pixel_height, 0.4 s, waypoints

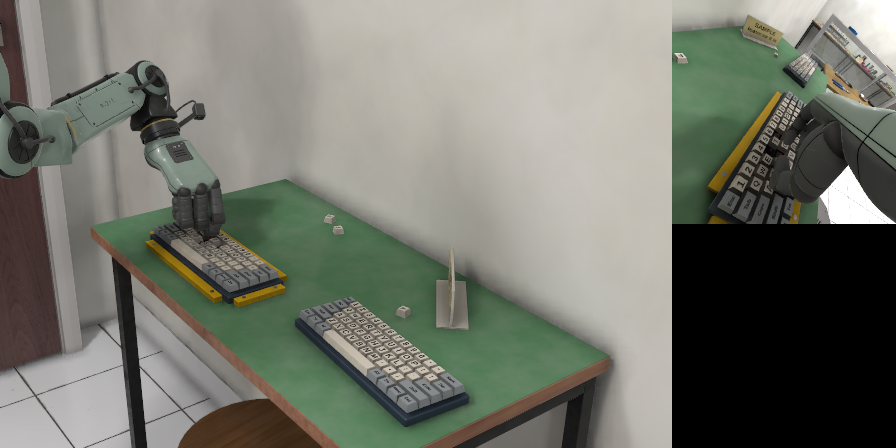R -221 613 1340, 3 100 -3, 61 -4 -79, 9, tips 22 36 129, 23 77 131, 8 51 87, -13 49 80. Base. Camera 650, 0 41 91, 100 -1 0

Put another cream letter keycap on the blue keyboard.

R279216033515477498502t500499500i500500500m500501503r500500500 B500500500
